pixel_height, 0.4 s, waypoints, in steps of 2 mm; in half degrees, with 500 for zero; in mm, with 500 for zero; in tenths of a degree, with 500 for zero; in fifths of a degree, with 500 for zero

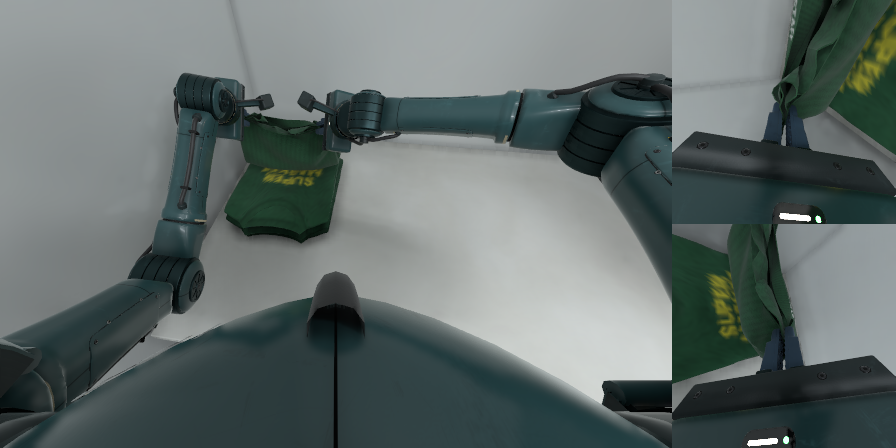R -34 329 546, -41 55 73, 11 -77 63, 5. L -223 324 576, -3 62 78, -11 78 -62, 7. Base. Head 0 52. Camera 1351, 0 79 62, 100 0 0

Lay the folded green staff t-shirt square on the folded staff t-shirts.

R314185465474498504495 L238176467474497504497 B500500500 E500500
